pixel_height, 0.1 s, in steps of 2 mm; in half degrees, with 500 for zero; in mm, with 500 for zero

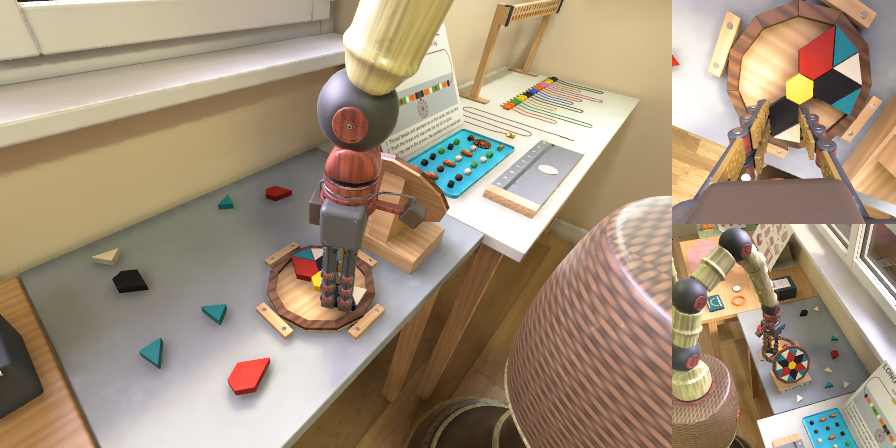R 28 409 339, 0 100 0, 23 0 97, 36. Camera 1202, 3 64 77, 100 -5 0

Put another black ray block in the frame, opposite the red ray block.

R339286396500500500515
